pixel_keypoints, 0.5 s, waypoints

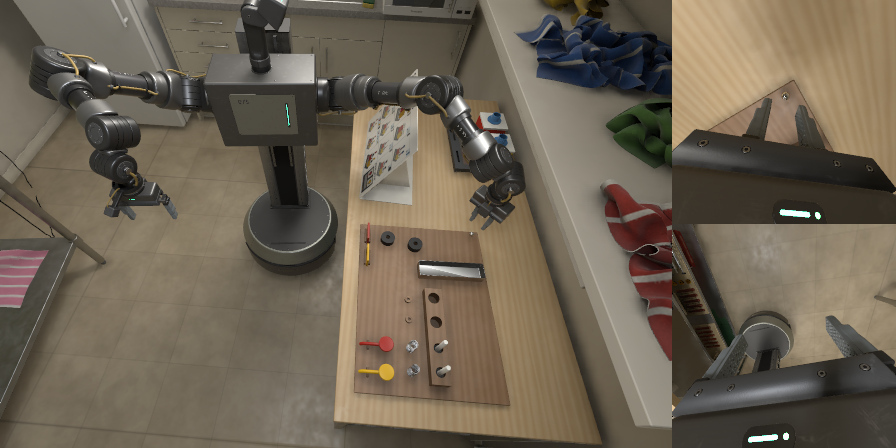R -533 -27 954, -2 55 84, -100 2 -4, 110. L 459 -7 1049, -2 54 84, 66 64 -39, 34. Base. Camera 949, 2 -55 -84

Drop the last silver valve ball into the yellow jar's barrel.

R297446500 L652475529643515526630499526 B500500500
